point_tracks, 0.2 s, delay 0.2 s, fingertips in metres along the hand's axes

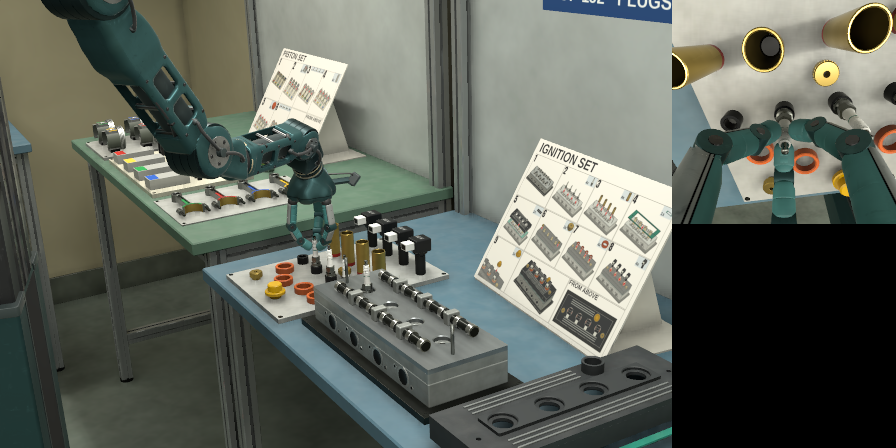R -42 36 1899, 6 94 33, -23 33 -91, 10, tips 0 -12 152, 12 7 152, -12 7 152. Base. Camera 715, -6 -94 -33
0: (309.9, 184.1, 1.860)
1: (315.9, 238.3, 1.913)
2: (312.3, 243.5, 1.886)
3 thumb: (0.000, -0.012, 0.152)
4 index: (0.012, 0.007, 0.152)
5 middle: (-0.012, 0.007, 0.152)
base: (0.000, 0.000, 0.000)

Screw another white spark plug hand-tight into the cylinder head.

0: (310.0, 179.1, 1.857)
1: (315.4, 234.4, 1.905)
2: (312.9, 237.9, 1.887)
3 thumb: (0.000, -0.002, 0.149)
4 index: (0.001, 0.000, 0.147)
5 middle: (-0.001, 0.001, 0.147)
